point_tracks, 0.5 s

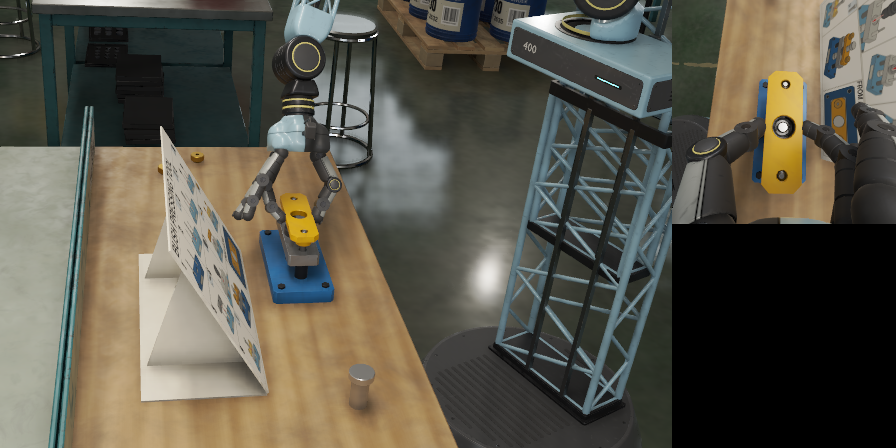R -69 -22 1677, 0 100 -4, -98 -1 -22, 43, tips 0 -35 176, 30 97 176, 0 32 178, -30 106 172. Camera 928, 9 -87 -49
0: (297.5, 145.5, 1.682)
1: (314.3, 211.0, 1.684)
2: (280.3, 210.6, 1.670)
3: (0.000, -0.035, 0.176)
4: (0.030, 0.097, 0.176)
5: (0.000, 0.032, 0.178)
6: (-0.030, 0.106, 0.172)

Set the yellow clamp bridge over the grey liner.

0: (296.6, 151.6, 1.688)
1: (309.4, 216.8, 1.688)
2: (283.4, 216.5, 1.678)
3: (0.000, -0.010, 0.168)
5: (0.000, -0.006, 0.162)
6: (-0.030, 0.109, 0.169)
